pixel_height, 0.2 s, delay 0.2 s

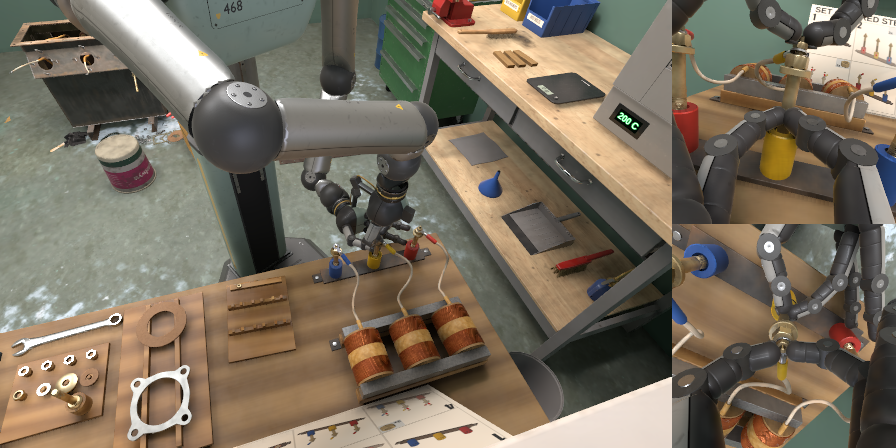R 115 640 498, -3 100 3, 61 -1 79, 4, tips 0 -12 130, 23 84 143, 0 9 131, -23 88 141. L 109 699 516, 42 -19 -89, -91 -10 -41, 0, tips 0 8 144, 23 -95 136, 0 -5 147, -23 -93 137. Base. Camera 762, 2 77 64, 100 -3 0

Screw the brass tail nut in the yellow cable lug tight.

R378236121500504500496t500514489i500504497m500479485 L374247064500500500501t500496499i500498499m500512495r500501501 B500500500
